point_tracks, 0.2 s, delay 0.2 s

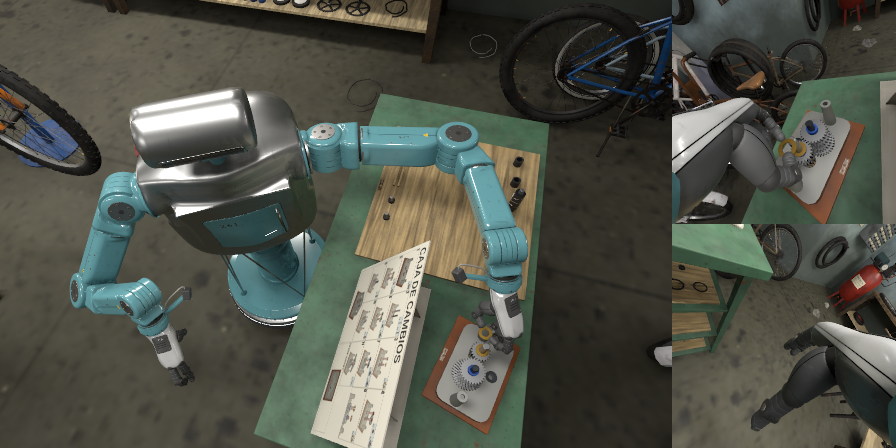R -377 329 1000, 3 41 91, 27 87 -40, 96, tips 15 -12 123, 21 106 124, 4 106 125. L 320 235 851, -15 55 82, -47 -77 43, 12, tips 18 -28 107, 18 -64 108, 7 -45 65. Base. Camera 1026, -6 -49 -87
0: (165.1, 347.8, 0.891)
1: (182.5, 331.1, 1.024)
2: (187.8, 377.6, 0.977)
3: (0.015, -0.012, 0.123)
4: (0.021, 0.106, 0.124)
5: (0.004, 0.106, 0.125)
10: (513.7, 312.0, 0.753)
11: (479.8, 326.2, 0.858)
12: (489.2, 339.3, 0.845)
13: (0.018, -0.028, 0.107)
14: (0.018, -0.064, 0.108)
15: (0.007, -0.045, 0.065)
base: (0.000, 0.000, 0.000)

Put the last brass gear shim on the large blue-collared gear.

0: (165.0, 347.9, 0.891)
1: (182.6, 331.2, 1.024)
2: (187.9, 377.7, 0.977)
10: (515.0, 345.3, 0.737)
11: (482.6, 360.0, 0.838)
12: (489.7, 368.1, 0.830)
13: (0.017, -0.030, 0.105)
14: (0.018, -0.060, 0.106)
